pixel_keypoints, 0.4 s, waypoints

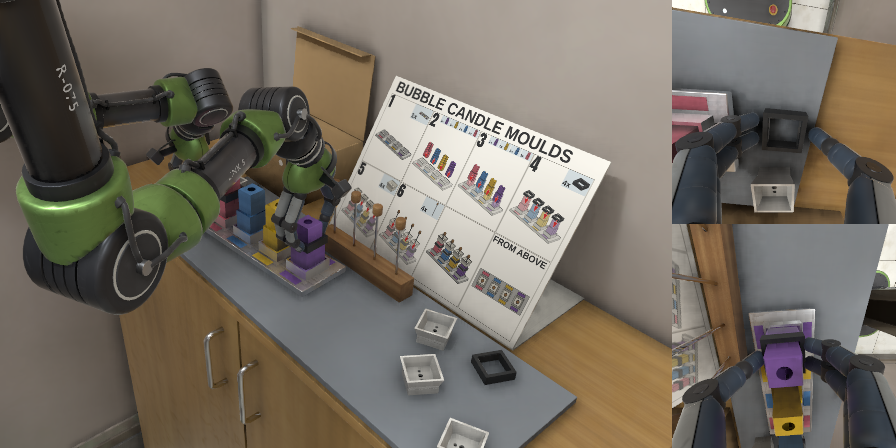R -45 14 1062, -5 84 54, -69 36 -63, 41, tips 0 -29 145, 12 29 146, -12 29 146. L -271 -50 1268, -3 84 54, -69 -41 60, 54, tips 0 36 145, 12 -35 146, -12 -35 147. Base. Camera 678, 3 -84 -54

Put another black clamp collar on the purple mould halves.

R473412500481505496460521505t500502500i500497499m500498500 L352374500348449498368469502t500495500i500505500m500505500 B500500500
